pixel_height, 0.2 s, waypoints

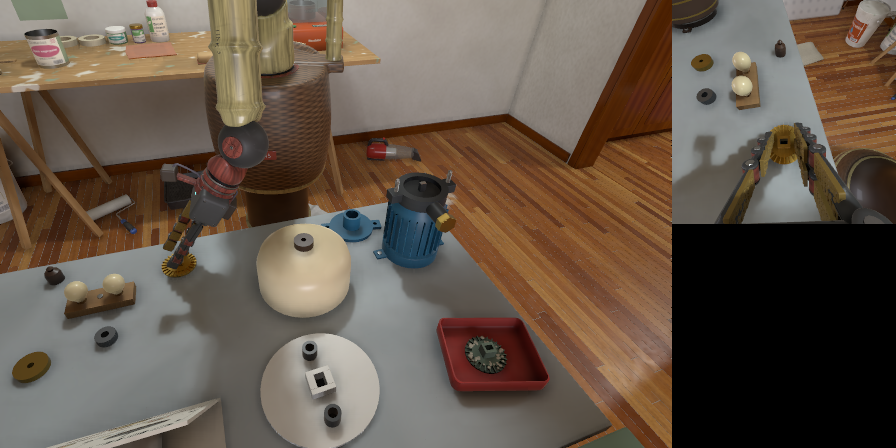R -297 546 548, -55 83 -11, -20 -1 98, 33. Base. Camera 583, 2 64 76, 100 -3 0

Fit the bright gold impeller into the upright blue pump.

R176251037500500500475 B500500500
